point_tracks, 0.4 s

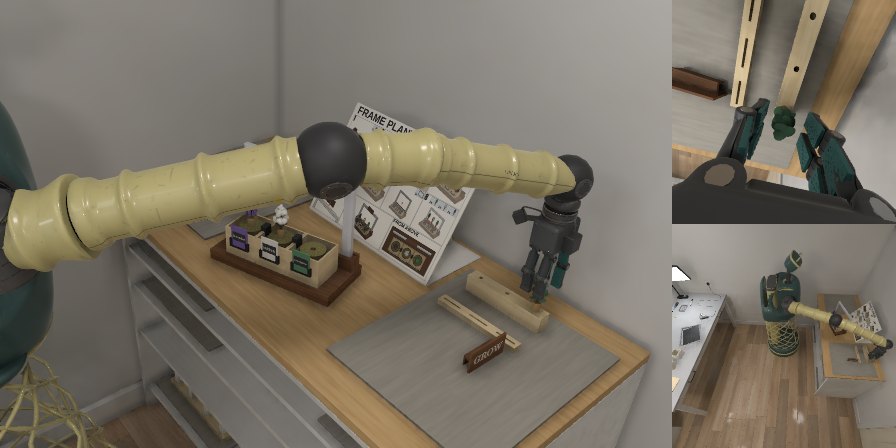R 410 113 1357, -4 85 53, 76 -31 57, 48. Base. Camera 915, 4 -85 -53
0: (554.2, 229.1, 1.293)
1: (531.1, 286.4, 1.337)
2: (551.4, 273.9, 1.376)
base: (0.000, 0.000, 0.000)

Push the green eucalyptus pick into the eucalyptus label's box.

0: (551.6, 238.8, 1.305)
1: (528.8, 295.2, 1.349)
2: (549.0, 282.6, 1.388)
